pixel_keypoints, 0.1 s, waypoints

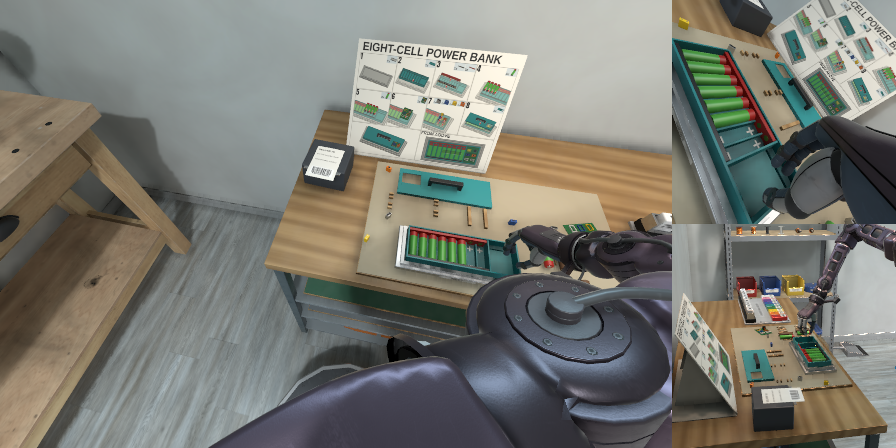R 377 70 592, -1 55 84, -27 -81 53, 20, tips 12 23 105, 20 55 106, 5 56 105, -8 34 55, -18 33 50. Base. Camera 617, 0 -55 -84

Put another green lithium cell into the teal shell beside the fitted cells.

R727509490691564496686542491t500500500m500501501r500500499l500500500 B500500500
